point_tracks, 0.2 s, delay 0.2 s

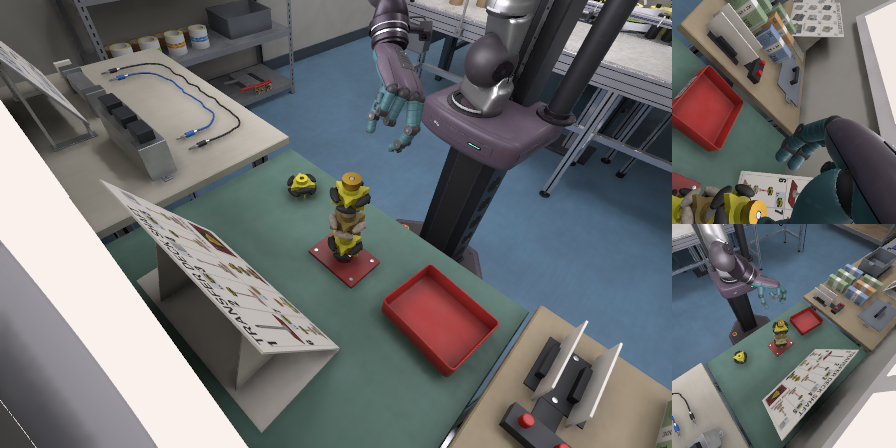R 84 -155 595, -34 79 50, 54 60 -58, 54, tips 15 12 124, 24 81 125, 6 81 125, -10 40 66, -22 39 60. Camera 655, 4 -67 -74
0: (415.2, 62.9, 0.534)
1: (370.6, 124.7, 0.616)
2: (397.1, 143.9, 0.573)
3: (0.015, 0.012, 0.124)
4: (0.024, 0.081, 0.125)
5: (0.006, 0.081, 0.125)
6: (-0.010, 0.040, 0.066)
7: (-0.022, 0.039, 0.060)

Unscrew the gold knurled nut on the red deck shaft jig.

0: (408.6, 66.0, 0.574)
1: (358.5, 122.9, 0.629)
2: (389.5, 140.9, 0.596)
